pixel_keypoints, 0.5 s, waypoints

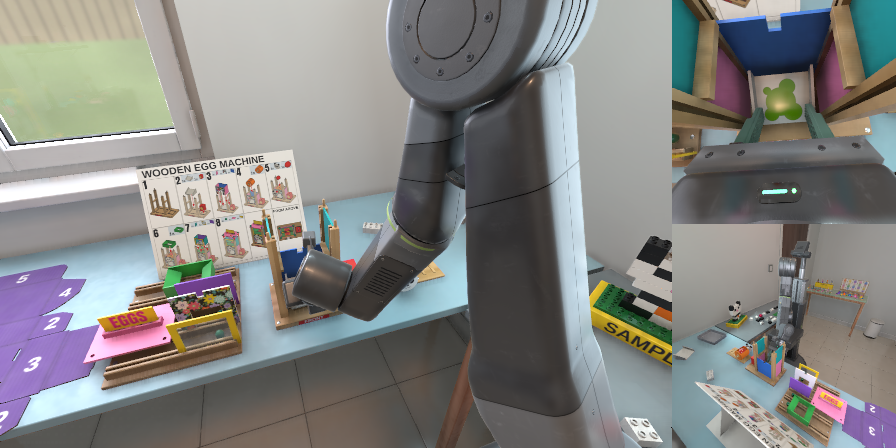R -59 154 672, -15 32 94, 96 -18 22, 59. Base. Camera 1303, -3 -84 -54

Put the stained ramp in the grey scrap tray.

R487634366459645387502629392 B500500500
